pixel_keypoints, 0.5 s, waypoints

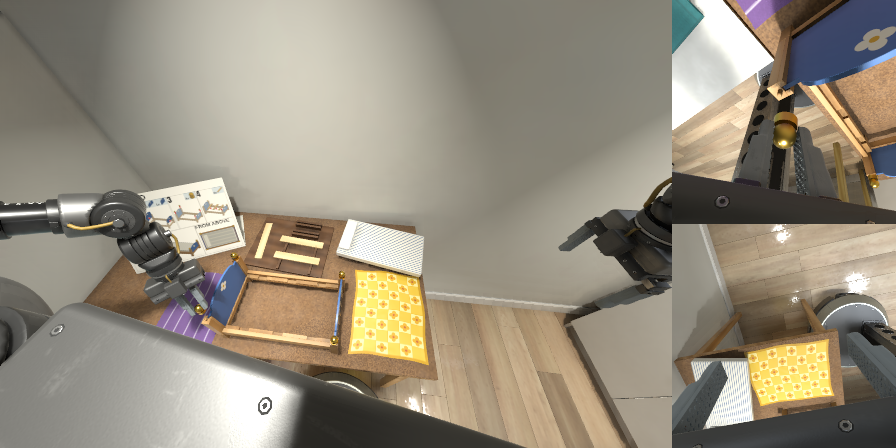R 486 94 436, 0 64 77, -8 77 -64, 110. L -361 217 585, 24 85 47, 83 -43 35, 20. Base. Camera 818, 0 -64 -77

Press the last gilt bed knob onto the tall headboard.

R814514502 L338586529368632519360637532 B500500500
